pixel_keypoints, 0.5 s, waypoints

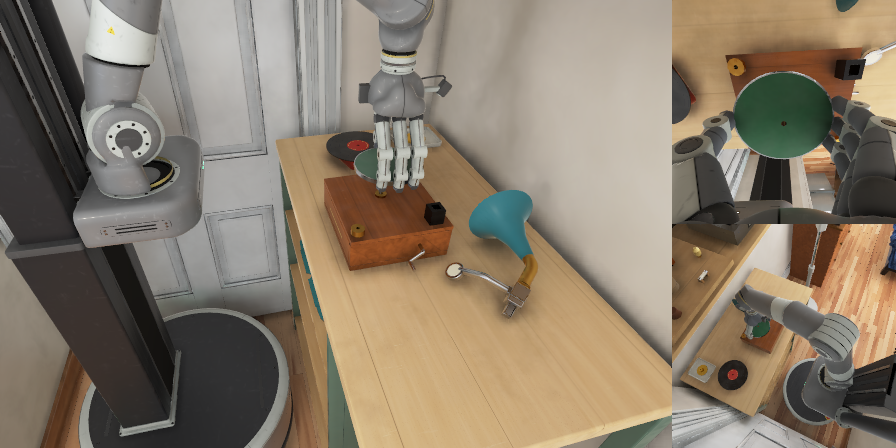R 104 -124 801, 0 79 61, 14 60 -78, 129, tips 0 -77 176, 30 69 178, 0 75 178, -30 69 178. Base. Camera 550, 1 -78 -62

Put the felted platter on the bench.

R626334602608392581623437606t500516502i500489501m500492501r500490501 B500500500
